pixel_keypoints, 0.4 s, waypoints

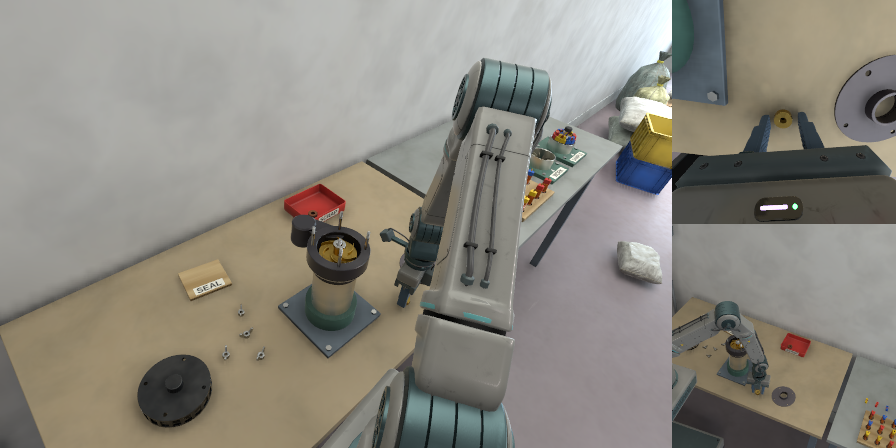R 169 172 947, -10 76 65, 53 -51 68, 38. Base. Camera 1529, 10 -75 -65

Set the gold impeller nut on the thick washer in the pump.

R579556503567611517569604490 B500500500
